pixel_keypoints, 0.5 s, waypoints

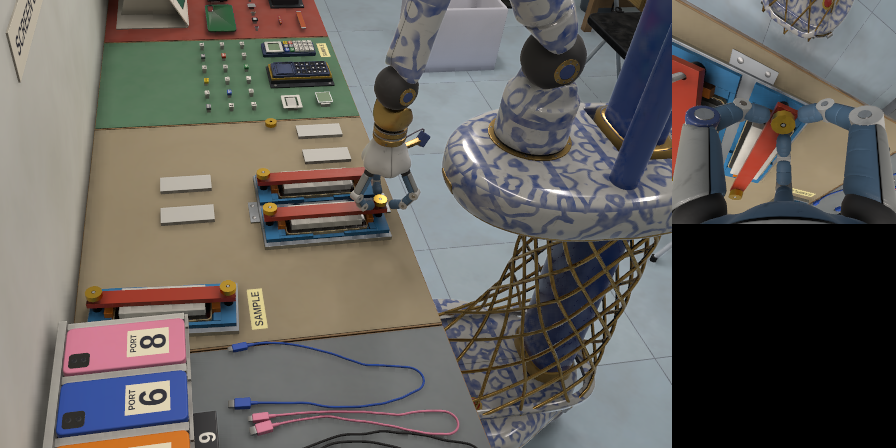R 83 -39 1333, -7 75 66, 15 66 -74, 34, tips 0 -25 132, 22 13 133, -22 12 133. Base. Camera 892, 7 -75 -66

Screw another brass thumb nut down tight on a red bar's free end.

R550391500529463488557473512t500501500i500500500m500500500 B500500500
